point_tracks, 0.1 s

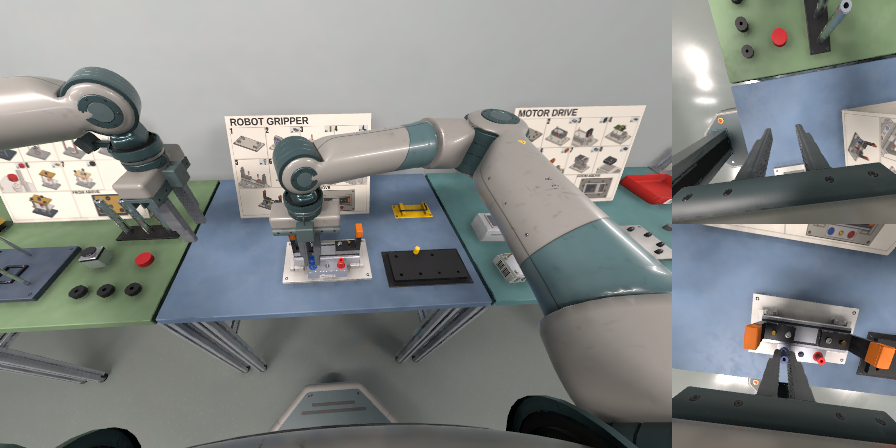R -57 84 537, 0 68 74, 100 -4 3, 13. L -314 8 497, 0 67 74, -3 -74 67, 43. Base. Camera 530, 0 -67 -74
0: (306.4, 224.6, 0.449)
1: (304.3, 258.5, 0.537)
2: (318.2, 257.9, 0.538)
10: (162.5, 182.9, 0.408)
11: (198.7, 216.2, 0.518)
12: (187.5, 237.6, 0.476)
base: (0.000, 0.000, 0.000)

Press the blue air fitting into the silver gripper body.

0: (306.7, 225.9, 0.453)
1: (307.2, 259.1, 0.541)
2: (315.6, 258.8, 0.542)
10: (162.6, 182.8, 0.408)
11: (198.8, 216.2, 0.518)
12: (187.5, 237.6, 0.476)
